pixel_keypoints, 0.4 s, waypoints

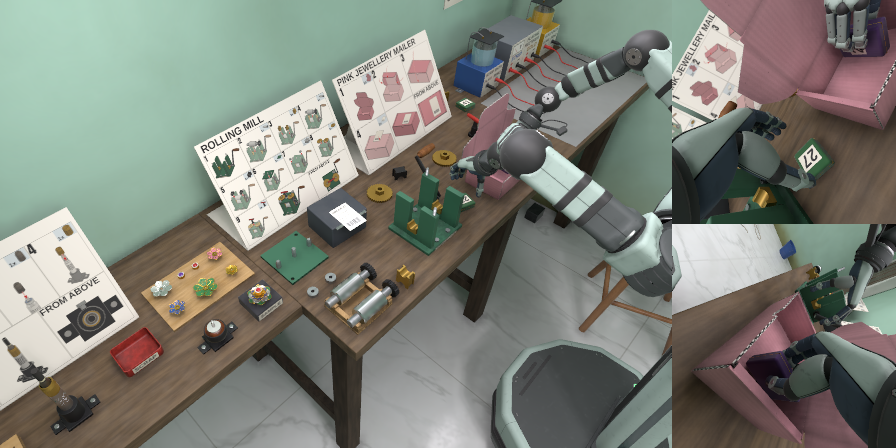R 508 -194 1485, -14 56 82, -73 50 -46, 15, tips 13 25 104, 18 54 105, 3 53 105, -10 52 102. L 366 -110 1364, 2 69 73, 44 65 -62, 72, tips 13 3 104, 18 -82 105, 3 -82 105, -10 -82 102. Base. Camera 996, -2 -69 -72

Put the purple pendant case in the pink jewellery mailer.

R686358499669400495665404499t501512496i499492497m500497499r500499500 L639388500640453502622426498t500500500i500501500m500500500r500500500 B500500500
